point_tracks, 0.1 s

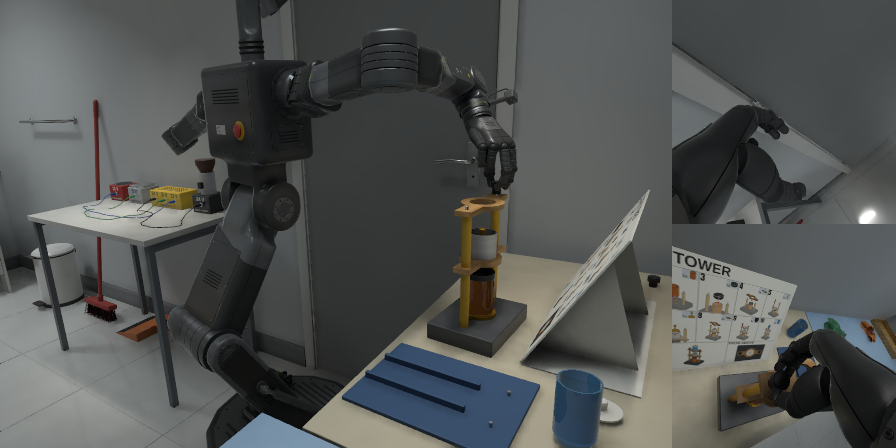R 339 -88 991, 6 96 27, 26 25 -93, 20, tips 14 28 124, 23 63 125, 6 63 125, -10 43 56, -22 42 51. L -222 -325 1814, 5 96 27, -70 23 -68, 70, tips 15 -4 124, 24 -89 126, 6 -90 126, -10 -40 66, -22 -39 59. Base. Camera 503, -5 -96 -27
0: (498.0, 123.0, 0.958)
1: (490.7, 179.6, 1.009)
2: (501.8, 182.7, 0.972)
3: (0.014, 0.028, 0.124)
4: (0.023, 0.063, 0.125)
5: (0.006, 0.063, 0.125)
6: (-0.010, 0.043, 0.056)
7: (-0.022, 0.042, 0.051)
10: (274.5, 106.5, 1.782)
11: (268.0, 139.8, 1.784)
12: (286.2, 137.3, 1.845)
13: (0.015, -0.004, 0.124)
14: (0.024, -0.089, 0.126)
15: (0.006, -0.090, 0.126)
16: (-0.010, -0.040, 0.066)
17: (-0.022, -0.039, 0.059)
base: (0.000, 0.000, 0.000)

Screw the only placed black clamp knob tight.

0: (498.1, 122.8, 0.960)
1: (493.7, 179.9, 1.004)
2: (498.2, 182.0, 0.980)
3: (0.017, 0.043, 0.120)
4: (0.022, 0.056, 0.123)
5: (0.006, 0.056, 0.122)
6: (-0.011, 0.044, 0.056)
7: (-0.021, 0.042, 0.051)
10: (274.6, 106.5, 1.782)
11: (268.0, 139.9, 1.783)
12: (286.3, 137.4, 1.845)
16: (-0.010, -0.040, 0.065)
17: (-0.021, -0.039, 0.059)
